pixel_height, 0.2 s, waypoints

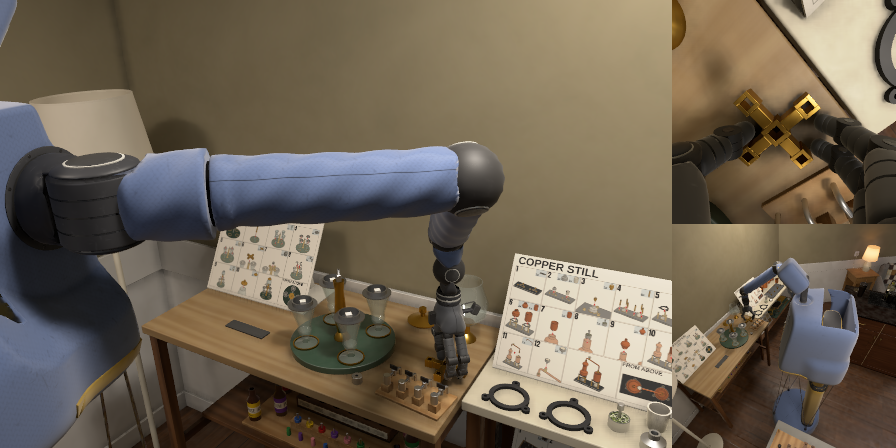R 235 862 1244, 0 100 0, 19 0 -98, 63, tips 0 -44 177, 15 42 178, -15 42 178. Base. Camera 891, -2 35 94, 100 6 0

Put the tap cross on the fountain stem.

R447362029500500500501t500500500i500500500m500500500
